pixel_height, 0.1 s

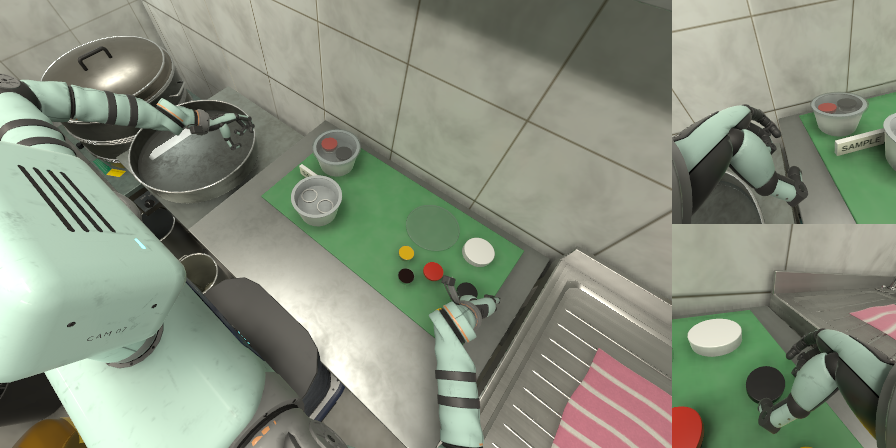R 317 765 223, 6 82 57, 100 0 -10, 40, tips 13 3 97, 13 75 97, 5 37 63. L -273 651 650, 56 80 -21, -52 14 -84, 29, tips 13 -11 91, 13 -68 92, 5 -37 63. Base. Camera 803, -2 87 49, 100 3 0

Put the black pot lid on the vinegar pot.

R468291028500500500501t500500500i500500500m500500500 L247139150500500500501t500500500i501500499m500500499 B500500500
